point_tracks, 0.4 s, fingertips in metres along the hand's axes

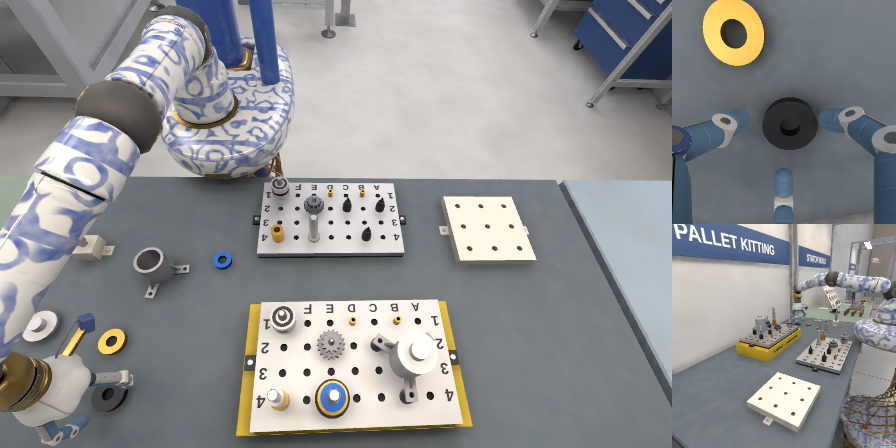R -403 283 537, -6 52 85, 74 60 -31, 66, tips 0 -41 146, 35 20 146, -36 20 147. Base. Camera 1525, 5 -53 -85
0: (43.1, 386.0, 0.435)
1: (82.0, 373.0, 0.551)
2: (107.9, 411.8, 0.524)
3 thumb: (0.000, -0.041, 0.146)
4 index: (0.035, 0.020, 0.146)
5 middle: (-0.036, 0.020, 0.147)
base: (0.000, 0.000, 0.000)

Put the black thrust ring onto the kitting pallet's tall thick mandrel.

0: (53.5, 386.8, 0.448)
1: (89.5, 374.5, 0.564)
2: (115.7, 412.2, 0.537)
4 index: (0.036, 0.020, 0.146)
5 middle: (-0.036, 0.020, 0.146)
